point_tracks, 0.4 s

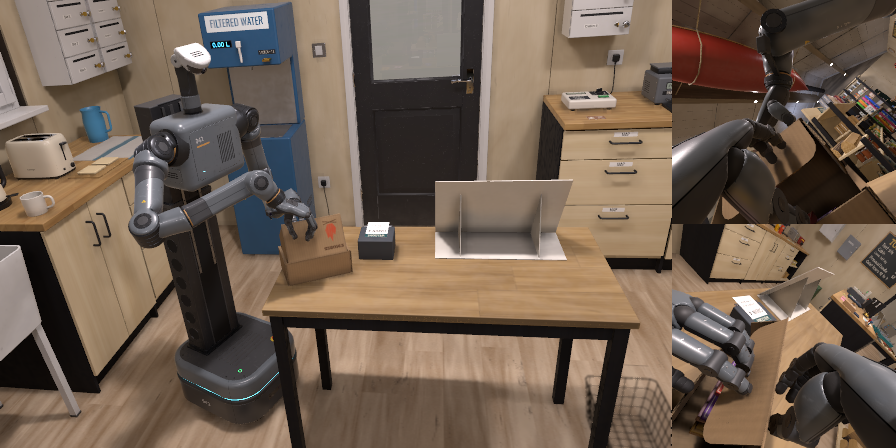R -110 32 1671, 9 90 43, 99 -10 1, 24, tips 16 27 124, 25 67 124, 6 67 125, -14 67 121. L -126 25 1768, 27 84 -47, -8 51 86, 76, tips 17 -5 124, 29 -103 123, 6 -92 124, -17 -92 122. Base. Camera 1725, -8 -89 -44
0: (295.6, 198.3, 1.619)
1: (293.3, 233.7, 1.671)
2: (307.1, 232.3, 1.671)
3: (0.016, 0.027, 0.124)
4: (0.025, 0.067, 0.124)
5: (0.006, 0.067, 0.125)
6: (-0.014, 0.067, 0.121)
10: (289.3, 201.1, 1.824)
11: (297.2, 237.3, 1.809)
12: (297.9, 223.1, 1.727)
13: (0.017, -0.005, 0.124)
14: (0.029, -0.103, 0.123)
15: (0.006, -0.092, 0.124)
16: (-0.017, -0.092, 0.122)
base: (0.000, 0.000, 0.000)

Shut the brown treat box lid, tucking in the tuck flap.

0: (295.7, 198.9, 1.621)
1: (293.2, 234.2, 1.673)
2: (307.3, 232.7, 1.674)
3: (0.018, 0.026, 0.124)
10: (289.1, 200.1, 1.823)
11: (296.7, 236.9, 1.820)
12: (297.9, 224.1, 1.730)
13: (0.017, 0.001, 0.123)
14: (0.028, -0.094, 0.124)
15: (0.006, -0.098, 0.124)
16: (-0.016, -0.093, 0.121)
